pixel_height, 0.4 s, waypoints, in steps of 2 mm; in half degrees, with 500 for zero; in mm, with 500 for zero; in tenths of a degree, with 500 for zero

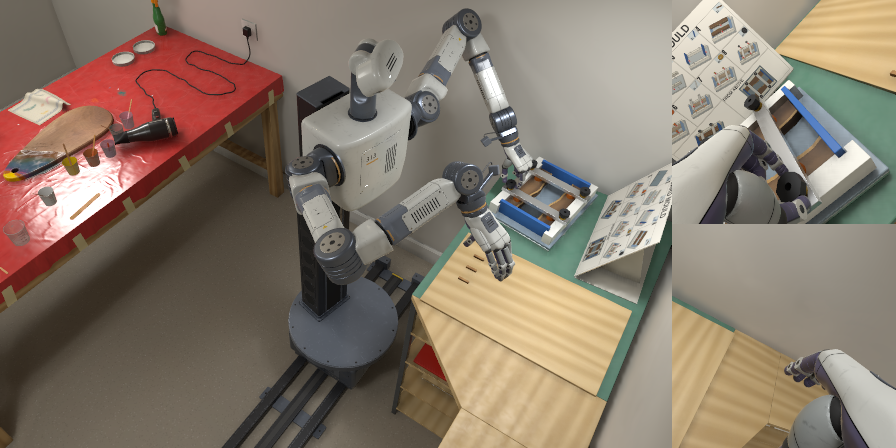R 368 1074 870, 0 100 0, 68 0 -73, 96, tips 15 -12 123, 21 106 124, 4 106 125, -13 107 122, -28 104 102. L 607 1355 1423, 0 100 0, -65 0 76, 16, tips 24 -26 124, 15 -70 125, 7 -45 63, -10 -42 56, -22 -42 51. Base. Camera 2296, 1 74 67, 100 -1 0

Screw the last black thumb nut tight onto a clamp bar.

R486256611 L512179476500500500513t491510500i500494500m499502508r500500506l501503505 B500500500
